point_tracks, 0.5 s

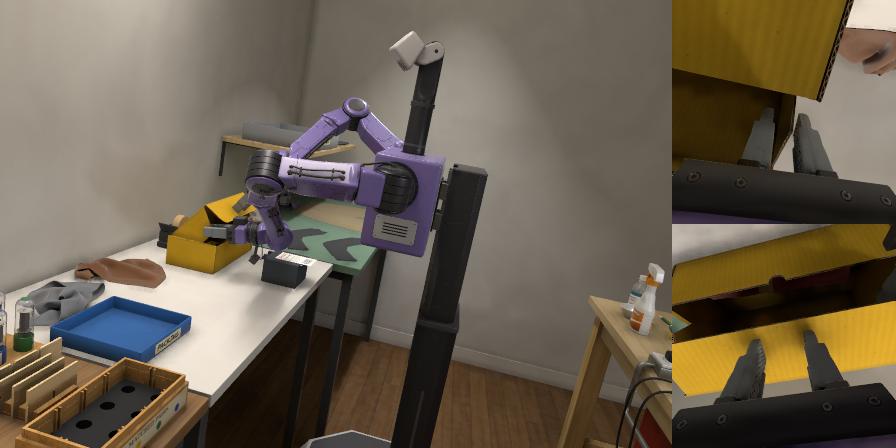R -307 -56 1717, -72 64 27, -22 17 -96, 43. L -376 19 1587, -99 -6 16, -17 24 -96, 24. Base. Camera 554, 17 -96 -22
0: (265.4, 181.3, 1.684)
1: (243.6, 204.4, 1.747)
2: (236.0, 207.1, 1.686)
10: (247.6, 231.9, 1.568)
11: (206.0, 231.3, 1.566)
12: (211.9, 227.6, 1.608)
base: (0.000, 0.000, 0.000)

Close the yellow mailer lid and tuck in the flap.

0: (264.8, 181.6, 1.685)
1: (243.1, 204.7, 1.748)
2: (235.5, 207.5, 1.687)
10: (251.9, 231.4, 1.519)
11: (213.3, 232.5, 1.552)
12: (222.7, 230.5, 1.591)
